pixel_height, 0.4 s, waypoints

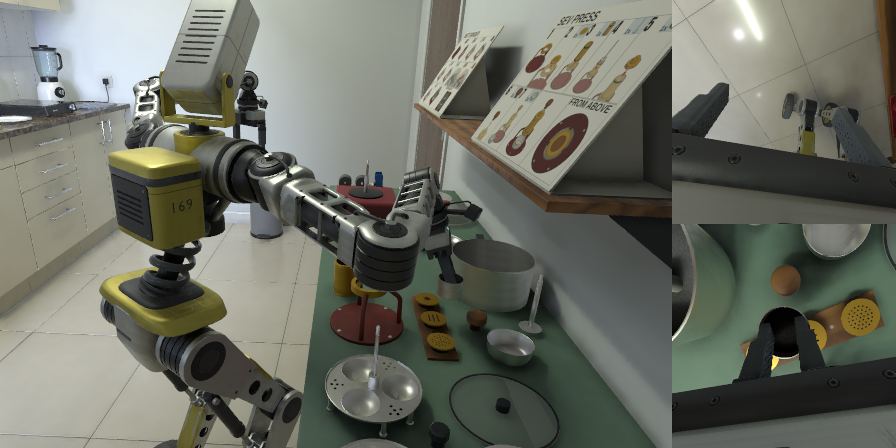R 255 426 830, 38 92 -8, -21 0 -98, 24. L -274 299 1470, 0 100 0, 77 0 -63, 110. Base. Camera 534, 1 36 93, 100 -4 0

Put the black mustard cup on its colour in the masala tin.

R427253115500490501504 L248146235 B500500500
